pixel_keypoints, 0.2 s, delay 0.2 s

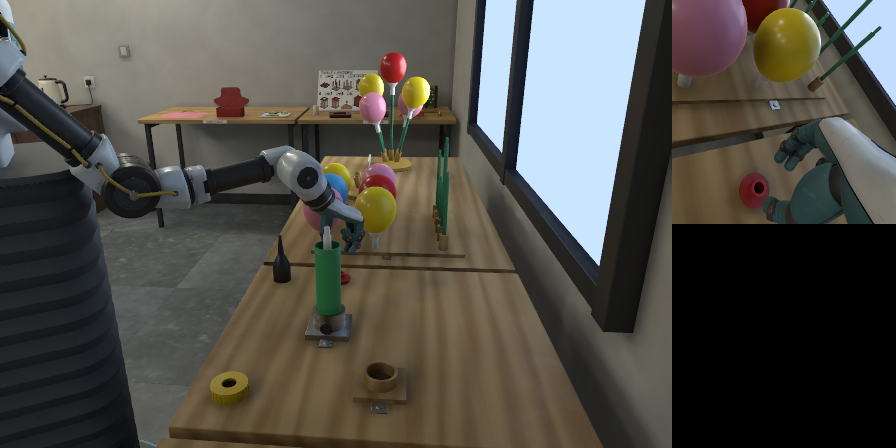R 9 57 1141, 1 94 34, 81 -21 55, 36, tips 15 21 125, 24 73 125, 7 72 125, -10 40 66, -22 39 59. Base. Camera 524, -2 -94 -35

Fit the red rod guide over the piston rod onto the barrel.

R503465504492548503514538506t500500499i500500501r500501500l500500500 B500500500
